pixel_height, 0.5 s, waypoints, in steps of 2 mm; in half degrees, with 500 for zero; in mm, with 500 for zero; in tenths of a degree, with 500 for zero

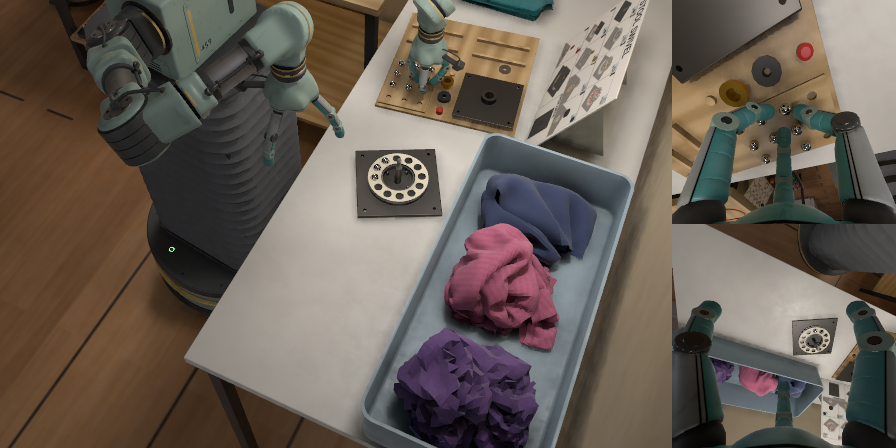R -96 994 863, 0 100 0, 55 0 83, 142, tips 0 -82 147, 71 41 147, -71 41 147. L 194 1283 1263, 0 100 -1, -25 -1 -97, 25, tips 0 21 146, 18 -10 146, -18 -11 146. Base. Camera 2110, -2 83 55, 100 2 0

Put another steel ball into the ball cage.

R294129558500500500500 L424083411500500500499t500500500i500500500m500500500 B500500500
